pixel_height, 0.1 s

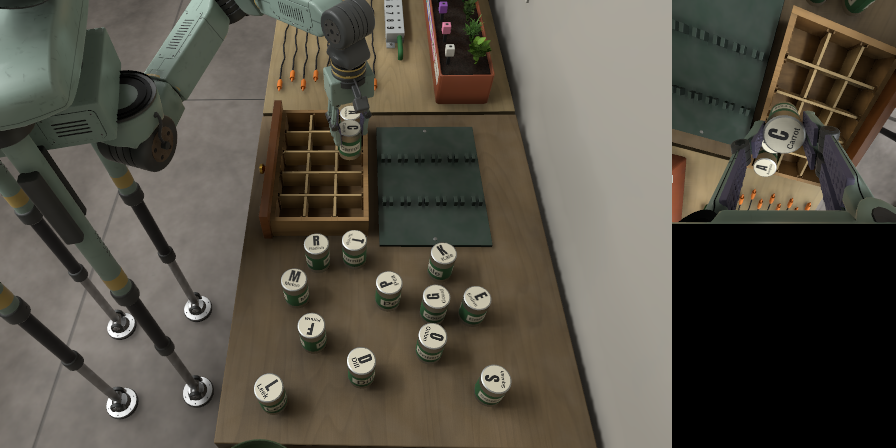R 3 779 788, 0 100 0, -96 0 -29, 46. Base. Camera 930, -3 82 58, 100 3 0

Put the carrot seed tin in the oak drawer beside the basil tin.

R349137124500500500496 B500500500
